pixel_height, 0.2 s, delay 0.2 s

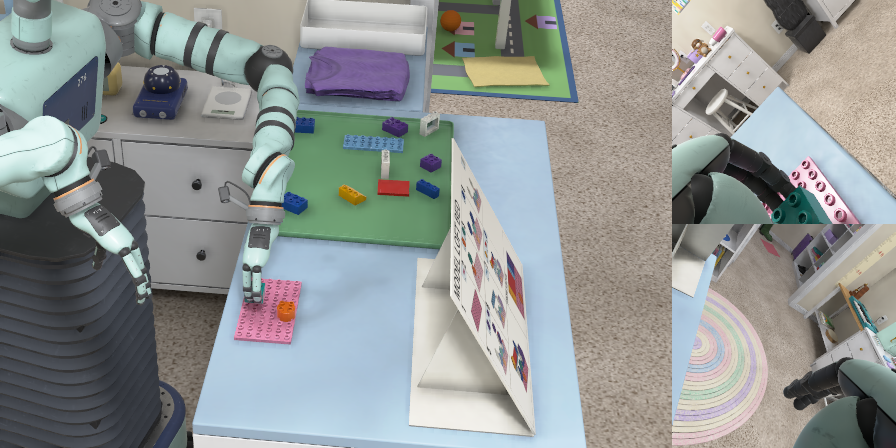R -274 933 1145, 0 100 0, 77 0 -64, 81, tips 13 -10 103, 18 89 104, 3 90 105. L -109 1152 1394, -1 100 0, 7 0 100, 26, tips 13 -19 104, 18 -58 105, 3 -59 105. Base. Camera 1204, 2 59 81, 100 -3 0

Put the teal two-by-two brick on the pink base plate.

R120278271t500500500 L247299037499501500485t502481495i500513497m500506498 B500500500
